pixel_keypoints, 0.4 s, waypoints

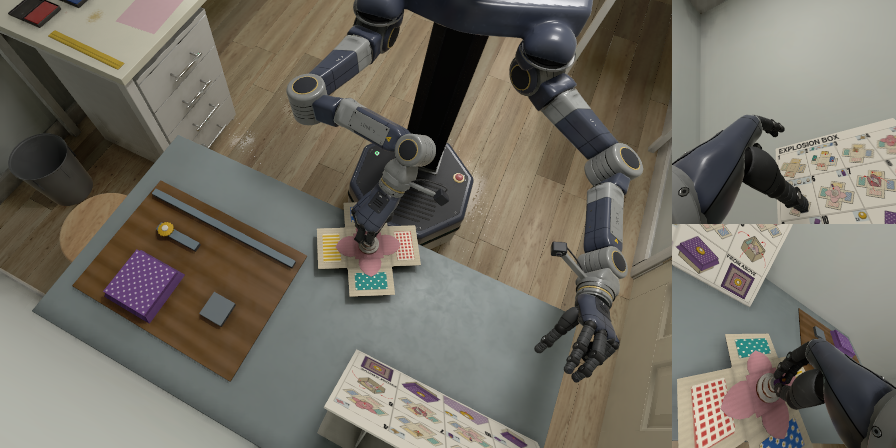R 84 29 1027, -7 49 87, -68 62 -40, 4, tips 15 39 124, 24 57 125, 5 58 124, -10 43 56, -22 41 51. L 385 234 759, -65 76 2, 0 -3 100, 96, tips 15 12 123, 23 -106 124, 6 -106 125, -10 -40 66, -22 -39 60. Base. Camera 1020, 1 -44 -90

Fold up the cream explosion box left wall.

R542478500536513499532520501t502518493i498491497m500491495r500500500l500500500 L668570532609596570602612592t500500500i499500500m500500500r500500500l500500500 B500500500
